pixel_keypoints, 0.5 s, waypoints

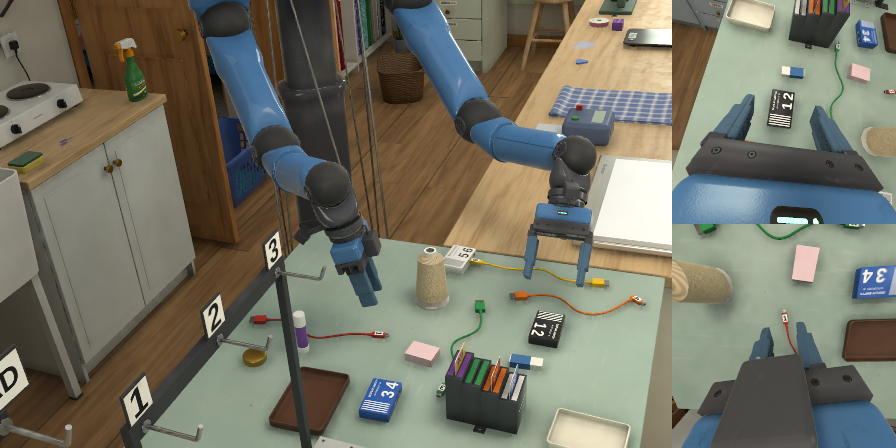R 61 121 1433, 34 84 42, -22 50 -84, 35. L 383 90 1414, -22 95 -20, -91 -13 40, 79. Base. Camera 916, -9 -87 -49

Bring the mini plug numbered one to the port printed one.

R514552517 L726513517 B500500500
